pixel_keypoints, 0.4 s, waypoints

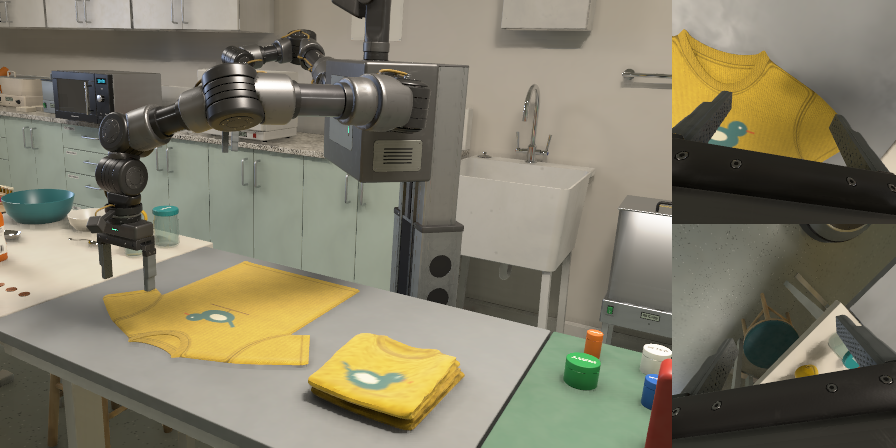R -346 -246 2004, -4 100 6, 41 7 -91, 110. L -416 108 1229, -3 96 26, -86 -16 48, 110. Base. Camera 1318, 3 -96 -27

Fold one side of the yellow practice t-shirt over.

R400386489387445465412433479 L289493500 B500500500
